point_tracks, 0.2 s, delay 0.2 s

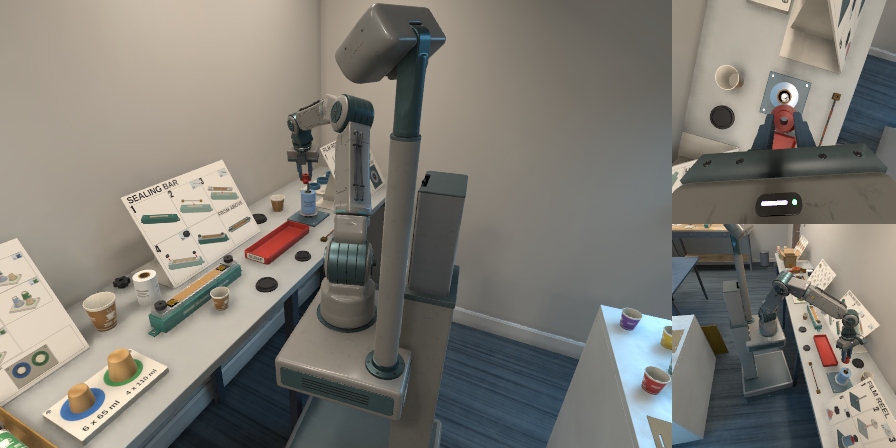R -116 -189 1499, 3 71 70, 100 5 -9, 26. Base. Camera 694, 1 -90 -44
0: (301.7, 146.8, 1.415)
1: (298.5, 173.2, 1.501)
2: (310.5, 173.6, 1.497)
base: (0.000, 0.000, 0.000)

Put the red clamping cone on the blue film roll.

0: (303.0, 145.4, 1.437)
1: (301.1, 171.6, 1.523)
2: (310.3, 171.9, 1.520)
